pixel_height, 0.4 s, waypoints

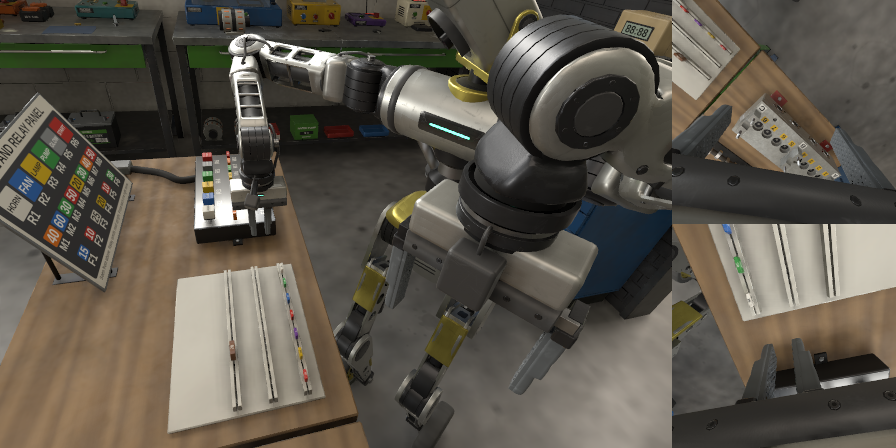R -127 544 655, 0 100 1, -96 0 -27, 19. L 123 266 198, 0 100 0, 75 0 -66, 110. Base. Camera 634, 5 62 78, 100 -8 0

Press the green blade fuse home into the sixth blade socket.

R281259065499499500500 L453330368500500500500 B500500501
